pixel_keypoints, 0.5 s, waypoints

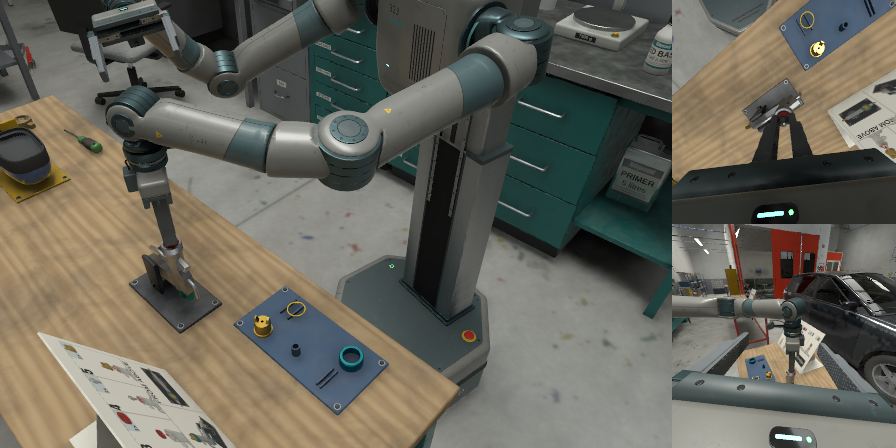R -368 -304 992, 38 74 -55, -92 34 -17, 128. L -319 20 1004, -1 75 66, 34 62 -71, 18. Base. Camera 889, 1 -75 -66

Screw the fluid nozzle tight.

R295207500343242500266275500 L319439501325519507341509495 B500500500
